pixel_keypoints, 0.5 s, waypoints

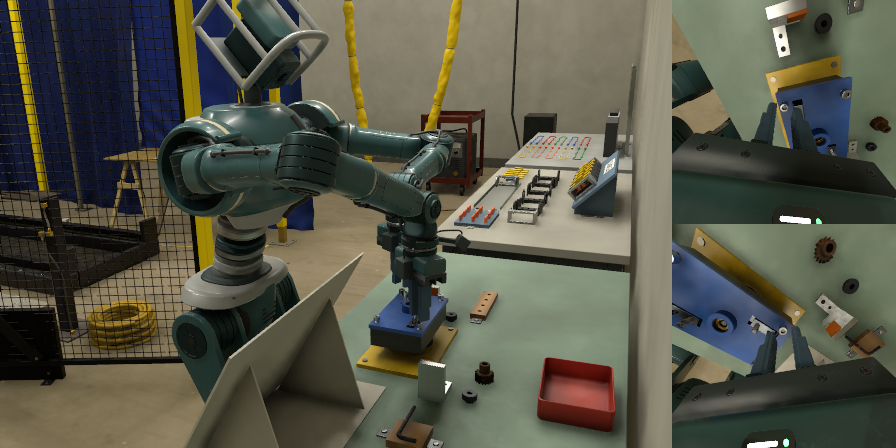R 161 169 1180, 3 96 27, 41 23 -88, 22. L 145 122 1351, 3 96 27, 62 19 -76, 22. Base. Camera 1434, -3 -96 -27

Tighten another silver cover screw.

R581554504578638496584644513 L564515503568594509561590497
